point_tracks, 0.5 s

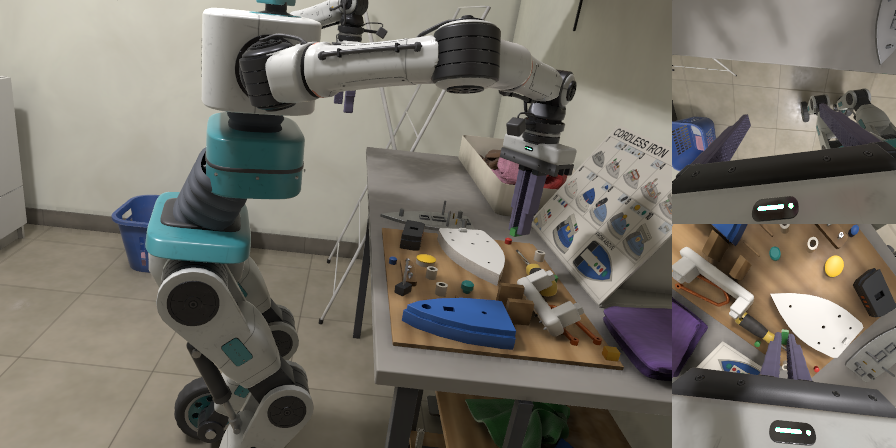R 349 4 1050, -10 93 36, -49 -36 80, 11. L 20 -331 1525, -10 93 36, 19 37 -91, 128. Base. Camera 451, 10 -93 -36
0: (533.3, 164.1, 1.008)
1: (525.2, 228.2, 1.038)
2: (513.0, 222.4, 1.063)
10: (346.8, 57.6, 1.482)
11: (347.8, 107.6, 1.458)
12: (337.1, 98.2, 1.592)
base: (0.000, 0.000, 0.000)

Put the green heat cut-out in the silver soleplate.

0: (505.7, 147.4, 1.122)
1: (498.6, 204.3, 1.160)
2: (489.2, 201.9, 1.170)
10: (346.8, 57.5, 1.482)
11: (347.8, 107.5, 1.458)
12: (337.1, 98.1, 1.593)
